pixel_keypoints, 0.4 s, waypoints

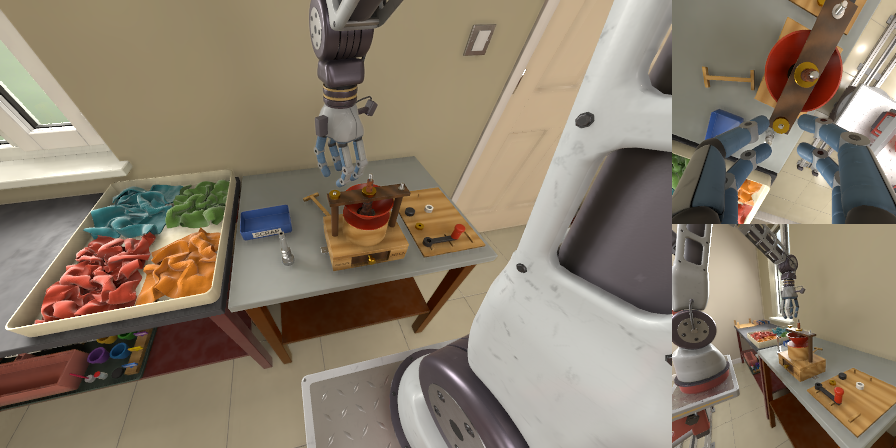R 8 -116 518, 1 68 73, 63 57 -53, 31, tips 18 -23 147, 18 23 147, -18 23 147, -18 -23 147. Camera 583, 0 -68 -73

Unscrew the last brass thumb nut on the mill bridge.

R498359528492426528505444518t500500500i500500500m500500500r500500500
